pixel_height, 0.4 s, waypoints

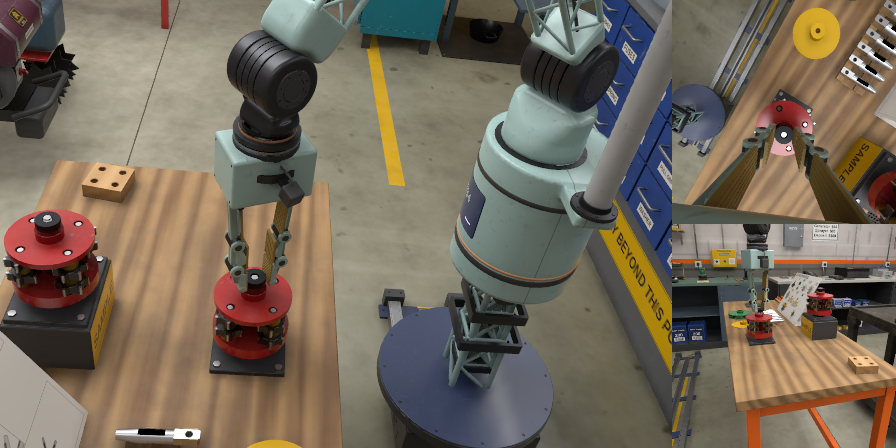R -23 763 804, 0 100 1, -90 0 -43, 34. Camera 924, 8 63 77, 99 -13 0

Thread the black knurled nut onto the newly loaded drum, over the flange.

R253271161499578500466
